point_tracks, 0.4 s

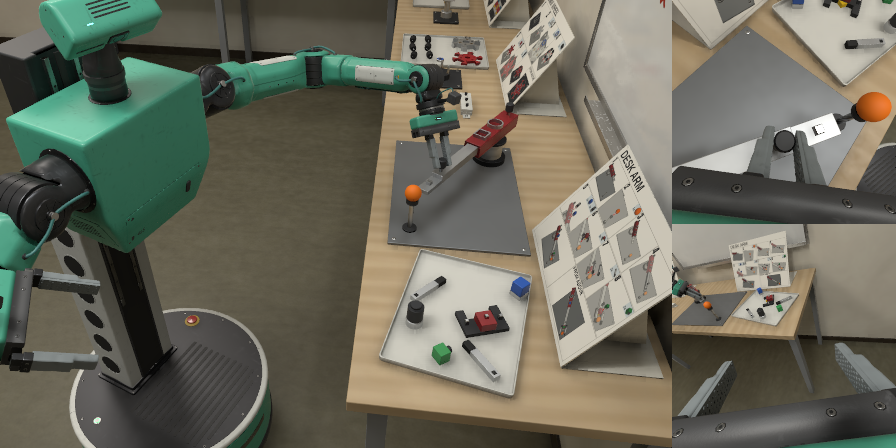R -325 129 772, 85 17 50, 25 70 -67, 110. L 263 -153 1460, 21 97 9, -93 23 -29, 22. Base. Camera 938, 1 -78 -63
0: (-17.5, 312.7, 0.712)
1: (88.9, 283.5, 0.815)
2: (85.9, 364.1, 0.728)
10: (431.5, 113.5, 1.449)
11: (433.7, 163.1, 1.454)
12: (448.3, 159.7, 1.466)
base: (0.000, 0.000, 0.000)

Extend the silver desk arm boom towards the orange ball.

0: (-17.7, 312.8, 0.712)
1: (88.7, 283.5, 0.815)
2: (85.8, 364.1, 0.728)
10: (429.3, 116.0, 1.439)
11: (435.0, 165.0, 1.447)
12: (442.1, 163.5, 1.453)
